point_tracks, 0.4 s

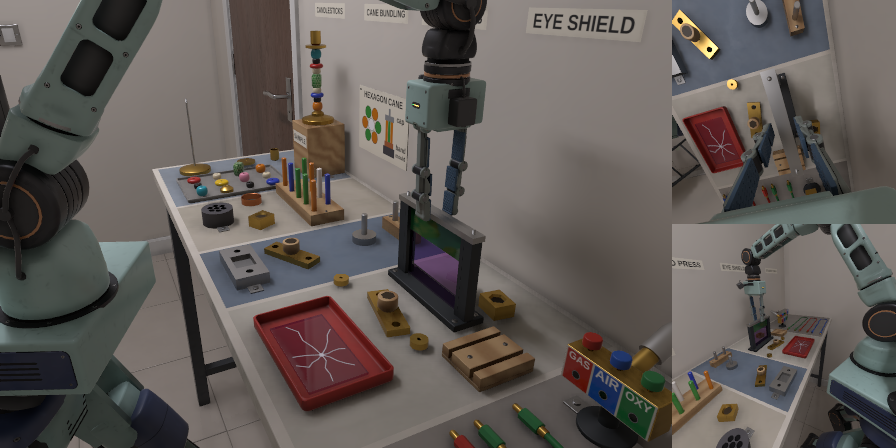R 155 -33 777, 1 91 41, 91 -18 38, 38. Base. Camera 461, -1 -91 -41
0: (442.2, 123.6, 0.728)
1: (420.5, 204.7, 0.766)
2: (451.8, 198.4, 0.788)
base: (0.000, 0.000, 0.000)

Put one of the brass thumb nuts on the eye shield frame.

0: (421.1, 95.7, 0.720)
1: (401.0, 180.3, 0.753)
2: (431.6, 172.2, 0.785)
